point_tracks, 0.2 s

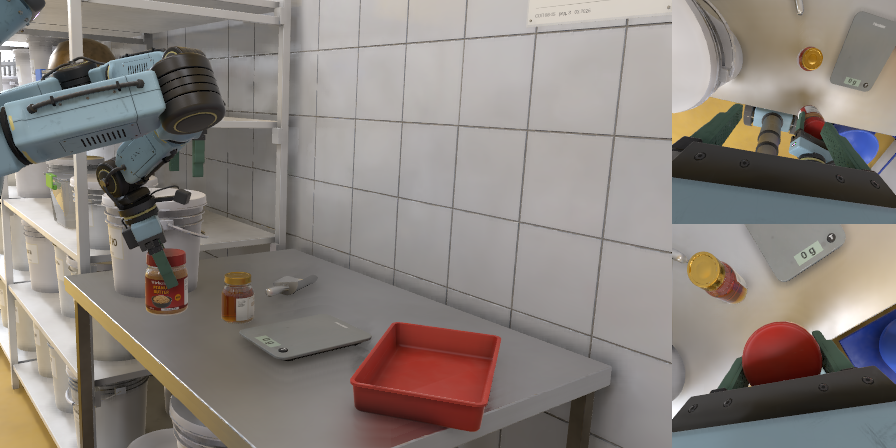R -317 97 1230, 33 90 29, 30 19 -94, 76. L -311 -116 1335, -4 98 18, 59 17 -79, 110. Camera 466, 4 -98 -18
0: (142.1, 217.1, 1.196)
1: (167.0, 267.5, 1.275)
2: (169.9, 280.7, 1.185)
10: (184.3, 108.2, 1.314)
11: (197.9, 170.4, 1.284)
12: (172.3, 164.1, 1.387)

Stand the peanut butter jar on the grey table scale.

0: (155.8, 216.9, 1.197)
1: (180.1, 267.9, 1.272)
2: (183.5, 279.7, 1.192)
10: (184.1, 108.1, 1.313)
11: (197.8, 170.3, 1.284)
12: (172.2, 164.0, 1.386)
